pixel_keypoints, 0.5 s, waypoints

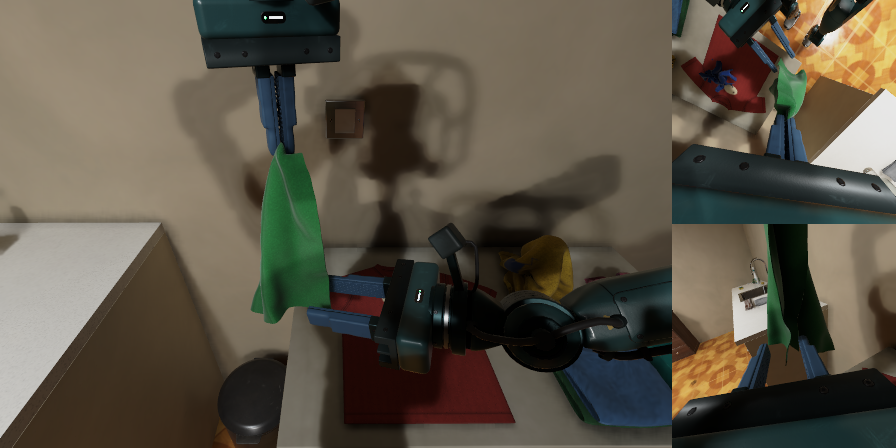R -10 88 373, -92 -3 39, 34 -56 76, 41. L -57 -85 325, -1 81 59, -94 19 -27, 2. Base. Head 5 36. Camera 1423, 0 -81 -59

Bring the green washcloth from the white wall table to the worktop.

R591632508479636517495587499 L430160504431376500457372504 B500500500 E499501
